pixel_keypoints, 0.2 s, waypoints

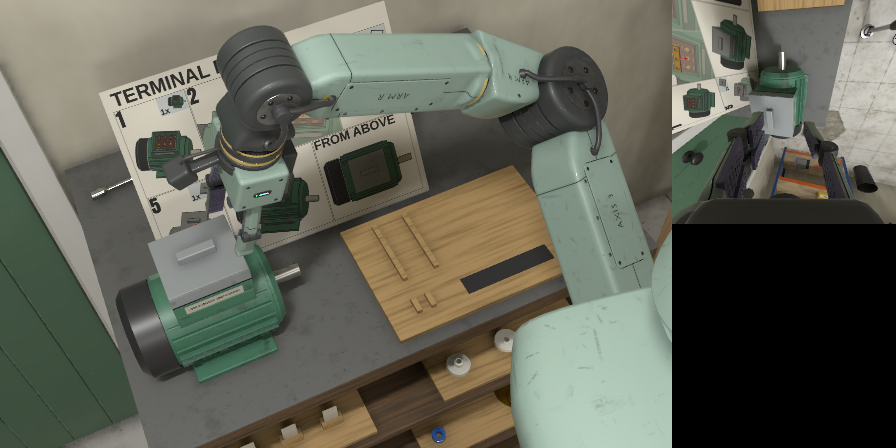R -113 -4 926, -21 50 84, 39 83 -40, 50. Base. Camera 1855, -8 -62 -78

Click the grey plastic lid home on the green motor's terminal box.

R413402499390455499411532499 B500500500
